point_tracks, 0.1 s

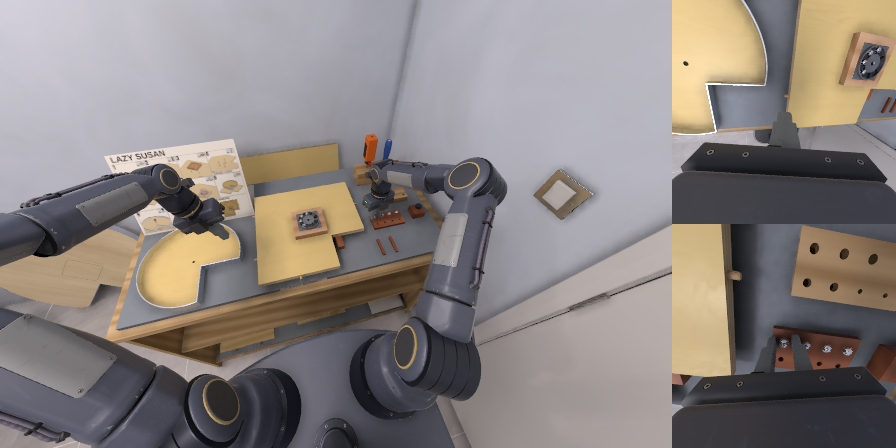R 159 -35 908, 0 62 79, 88 -37 29, 22. L -329 32 659, 26 55 80, 93 -36 -5, 0. Base. Head -14 52. Camera 740, 0 -61 -79
0: (378.5, 193.1, 0.814)
1: (369.8, 216.3, 0.902)
2: (378.4, 212.6, 0.914)
10: (191.8, 209.6, 0.563)
11: (226.1, 232.6, 0.658)
12: (220.0, 235.0, 0.659)
base: (0.000, 0.000, 0.000)
head: (-0.243, 0.906)

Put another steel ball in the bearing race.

0: (378.5, 193.0, 0.814)
1: (372.1, 215.3, 0.905)
2: (376.2, 213.5, 0.911)
10: (191.7, 209.6, 0.563)
11: (226.2, 232.6, 0.658)
12: (219.9, 235.1, 0.659)
